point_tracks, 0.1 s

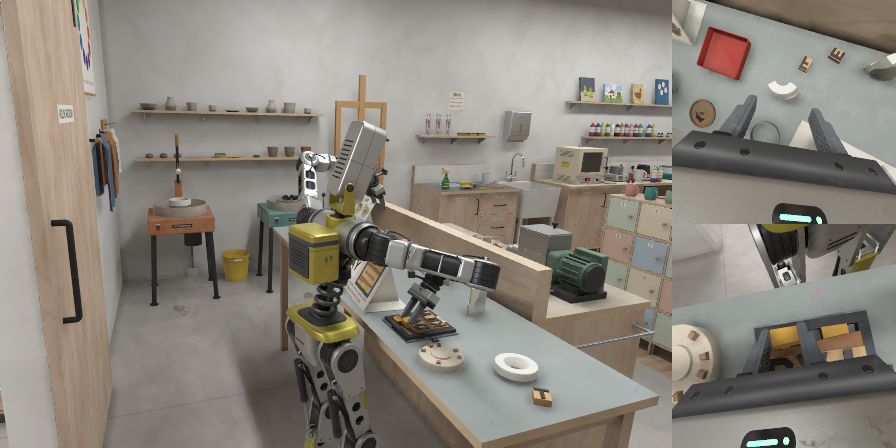R 248 327 1608, -58 81 -5, -39 -22 89, 35. L 202 -94 2195, 28 74 61, 48 45 -76, 70. Base. Camera 745, 2 -97 -23
0: (426.3, 289.0, 1.614)
1: (410.8, 320.6, 1.584)
2: (402.4, 314.2, 1.632)
10: (371.9, 183.0, 2.122)
11: (382.9, 207.1, 2.161)
12: (372.5, 199.2, 2.230)
base: (0.000, 0.000, 0.000)

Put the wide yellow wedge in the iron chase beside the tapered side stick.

0: (432.0, 294.3, 1.617)
1: (412.5, 322.5, 1.582)
2: (405.6, 317.2, 1.622)
10: (372.0, 183.1, 2.122)
11: (383.0, 207.2, 2.161)
12: (372.6, 199.3, 2.230)
